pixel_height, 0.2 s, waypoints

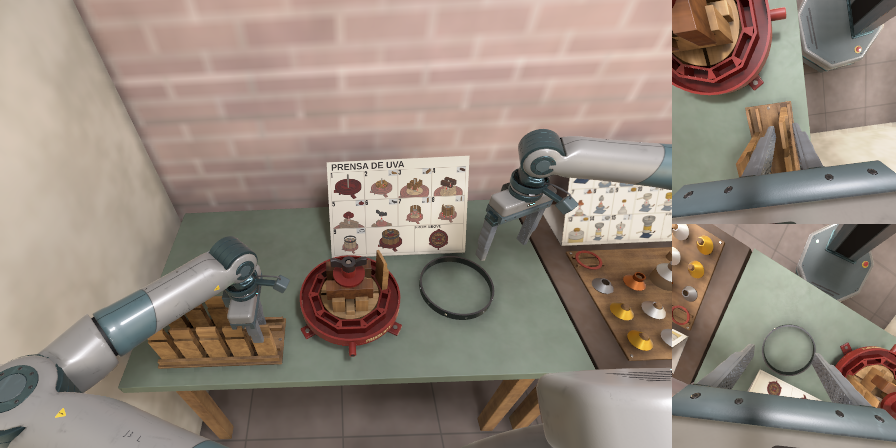R 358 676 575, 0 100 0, -93 0 -38, 108. L -218 790 436, -1 100 0, 2 0 -100, 32. Base. Camera 925, -3 71 70, 100 5 0

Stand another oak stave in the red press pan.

R501245249 L258329135500500500468
